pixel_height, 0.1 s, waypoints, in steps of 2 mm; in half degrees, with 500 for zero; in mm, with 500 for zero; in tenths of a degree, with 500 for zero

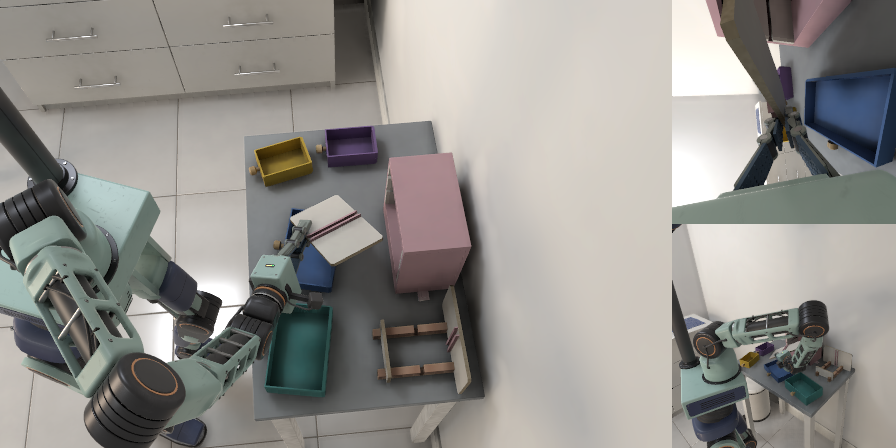R -78 1169 564, 30 34 89, 19 89 -41, 5. Base. Camera 2073, -1 90 44, 100 1 0

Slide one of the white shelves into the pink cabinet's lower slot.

R309223449517520503495 B501500500
